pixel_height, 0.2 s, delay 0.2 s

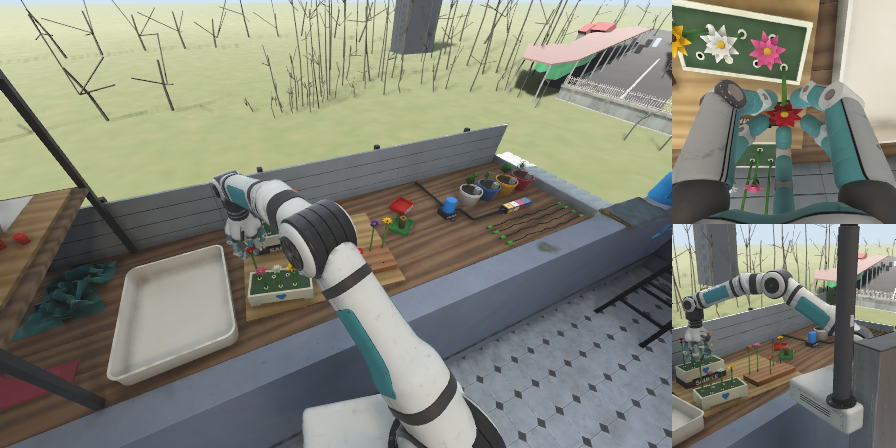R -285 638 584, 0 100 0, -80 0 60, 32, tips 0 -24 146, 23 -8 146, 15 21 146, -13 17 145, -23 -8 146. Base. Camera 864, 0 67 74, 100 0 0

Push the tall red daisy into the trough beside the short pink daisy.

R248246240500500500516t500490500i510498500m506507500r494510500l490497500
